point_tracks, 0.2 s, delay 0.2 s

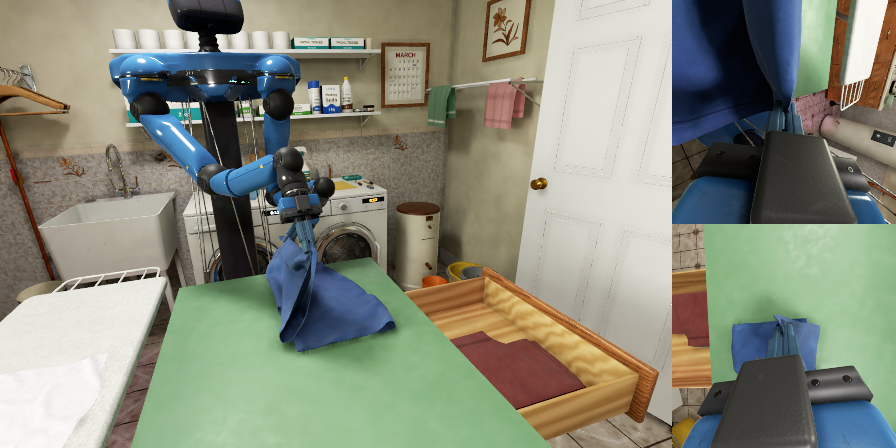R -63 55 791, 25 94 -25, -93 16 -34, 3. L -164 56 1148, -55 82 -15, -80 -57 -19, 6. Base. Camera 697, -4 -95 -32
0: (296.5, 199.2, 0.820)
1: (312.6, 245.6, 0.795)
2: (303.1, 247.4, 0.787)
10: (306.5, 210.7, 1.165)
11: (283.3, 237.4, 1.146)
12: (289.6, 241.7, 1.151)
base: (0.000, 0.000, 0.000)

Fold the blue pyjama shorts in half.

0: (292.5, 199.5, 0.820)
1: (308.1, 246.0, 0.793)
2: (299.4, 247.7, 0.786)
10: (304.1, 211.1, 1.164)
11: (281.0, 237.9, 1.144)
12: (286.9, 242.0, 1.149)
base: (0.002, 0.007, 0.002)
